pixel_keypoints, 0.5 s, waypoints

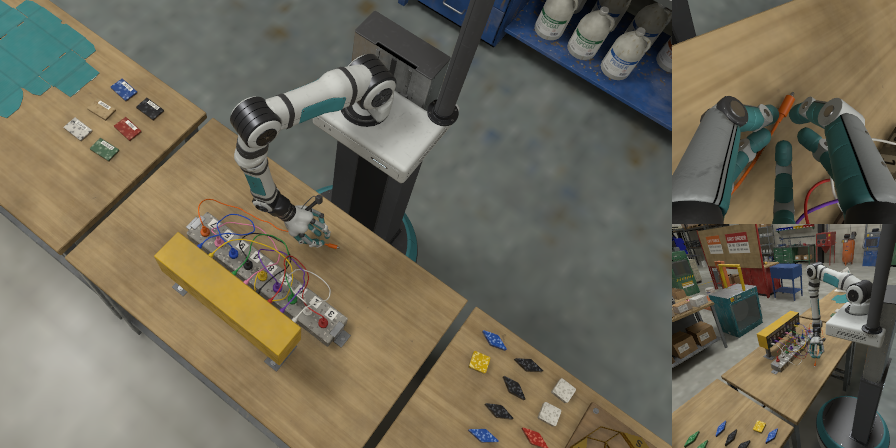R -49 39 2093, 63 47 61, -46 87 -20, 28, tips 0 -22 146, 21 -7 147, 13 18 146, -13 18 146, -21 -7 147. Base. Camera 1965, 6 -42 -90

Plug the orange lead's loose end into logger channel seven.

R467499508495514508487536507t500500500i500500500m500500500r500500499l500500500 B500500500
